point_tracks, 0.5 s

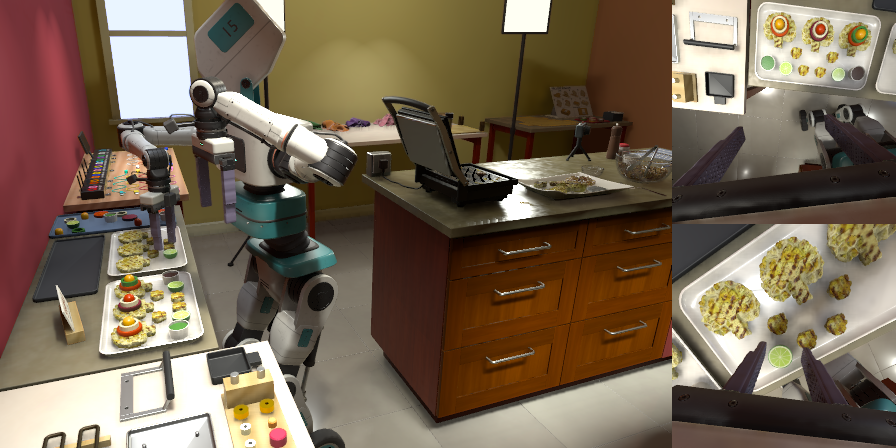R -522 56 1586, -1 94 34, 32 -32 89, 56. L -270 -34 1180, 0 94 34, -57 -28 77, 128. Base. Camera 648, 0 -94 -34
0: (160.1, 203.8, 1.545)
1: (156.4, 245.7, 1.551)
2: (171.7, 236.9, 1.620)
10: (212.4, 156.0, 1.139)
11: (204.3, 199.9, 1.238)
12: (230.0, 216.8, 1.123)
base: (0.000, 0.000, 0.000)

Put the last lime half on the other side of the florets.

0: (135.1, 193.0, 1.595)
1: (131.4, 233.6, 1.602)
2: (146.8, 225.3, 1.671)
10: (212.3, 155.9, 1.140)
11: (204.2, 199.8, 1.238)
12: (230.0, 216.7, 1.124)
